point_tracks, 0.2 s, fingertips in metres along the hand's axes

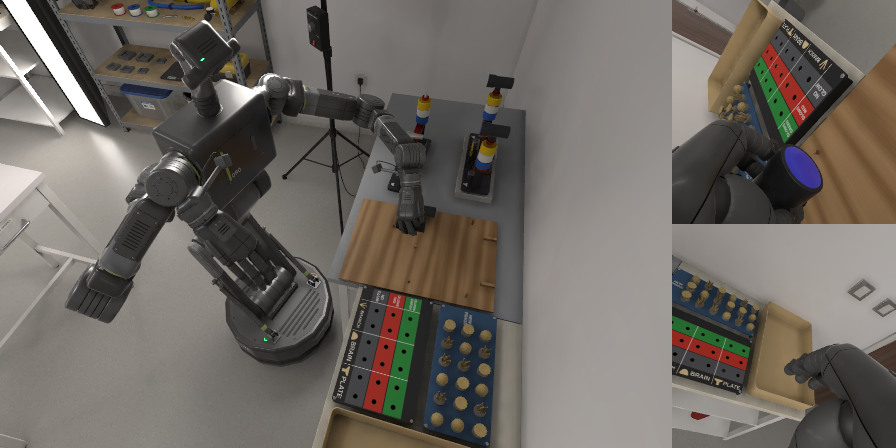R -177 78 807, 5 61 79, 84 40 -37, 96, tips 15 -12 123, 21 106 124, 4 106 125, -13 107 122, -28 104 102. L 227 11 1216, 32 65 69, 29 -76 58, 11, tips 15 -32 123, 25 -59 125, 1 -58 125, -10 -44 55, -22 -41 50. Base. Camera 1126, -5 -61 -79
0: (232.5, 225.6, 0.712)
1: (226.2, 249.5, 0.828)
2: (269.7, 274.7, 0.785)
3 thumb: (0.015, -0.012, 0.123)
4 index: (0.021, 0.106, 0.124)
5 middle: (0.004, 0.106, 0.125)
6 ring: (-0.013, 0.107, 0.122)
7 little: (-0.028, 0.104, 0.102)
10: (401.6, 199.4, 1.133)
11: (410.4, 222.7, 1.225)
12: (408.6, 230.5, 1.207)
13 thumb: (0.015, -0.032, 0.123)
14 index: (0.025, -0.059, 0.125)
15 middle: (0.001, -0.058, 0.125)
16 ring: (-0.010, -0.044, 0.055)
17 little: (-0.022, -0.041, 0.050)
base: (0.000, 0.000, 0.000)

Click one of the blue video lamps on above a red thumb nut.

0: (232.4, 225.7, 0.712)
1: (226.1, 249.6, 0.828)
2: (269.7, 274.7, 0.785)
10: (401.8, 180.1, 1.142)
11: (410.0, 205.9, 1.232)
12: (408.7, 210.7, 1.220)
13 thumb: (0.021, -0.068, 0.107)
14 index: (0.020, -0.039, 0.116)
15 middle: (0.005, -0.041, 0.115)
16 ring: (-0.011, -0.043, 0.056)
17 little: (-0.021, -0.041, 0.051)
